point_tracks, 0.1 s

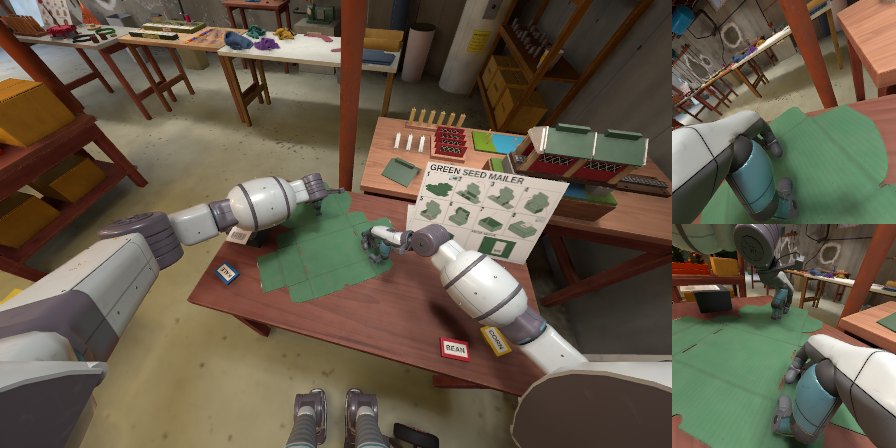R 120 110 838, -39 67 63, -41 -74 53, 10, tips 25 37 132, 26 81 135, 8 55 93. L -88 -79 974, 0 59 81, 28 78 -56, 23, tips 24 -28 133, 25 -86 135, 8 -55 93. Base. Head 0 54. Camera 743, 0 -59 -81
0: (384.1, 231.7, 0.762)
1: (369.2, 255.8, 0.830)
2: (365.2, 249.2, 0.846)
3: (0.025, 0.037, 0.132)
4: (0.026, 0.081, 0.135)
5: (0.008, 0.055, 0.093)
10: (312.6, 184.9, 0.877)
11: (316.0, 208.5, 0.962)
12: (313.7, 201.4, 0.986)
13: (0.024, -0.028, 0.133)
14: (0.025, -0.086, 0.135)
15: (0.008, -0.055, 0.093)
base: (0.000, 0.000, 0.000)
head: (0.000, 0.942)

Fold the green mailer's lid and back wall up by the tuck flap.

0: (385.2, 233.1, 0.770)
1: (368.4, 256.5, 0.834)
2: (365.2, 251.0, 0.847)
3: (0.025, 0.040, 0.131)
4: (0.027, 0.075, 0.133)
5: (0.008, 0.054, 0.089)
10: (312.0, 178.1, 0.871)
11: (316.4, 204.3, 0.948)
12: (313.0, 195.7, 0.981)
13: (0.021, -0.022, 0.138)
14: (0.021, -0.102, 0.143)
15: (0.008, -0.054, 0.094)
